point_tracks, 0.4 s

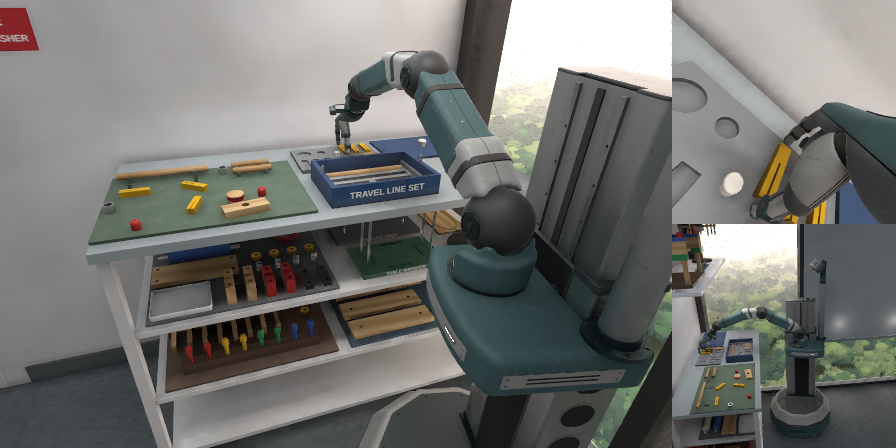R 22 -257 1346, -2 88 48, -29 -46 84, 52, tips 15 1 124, 15 93 125, 6 44 66. Base. Camera 460, 1 -87 -49
0: (342.7, 108.5, 1.289)
1: (345.2, 148.6, 1.316)
2: (338.5, 142.0, 1.377)
3: (0.015, 0.001, 0.124)
4: (0.015, 0.093, 0.125)
5: (0.006, 0.044, 0.066)
base: (0.000, 0.000, 0.000)

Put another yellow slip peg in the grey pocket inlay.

0: (342.8, 102.6, 1.280)
1: (345.3, 143.1, 1.307)
2: (338.7, 136.8, 1.367)
3: (0.015, 0.002, 0.124)
4: (0.015, 0.092, 0.125)
5: (0.006, 0.044, 0.073)
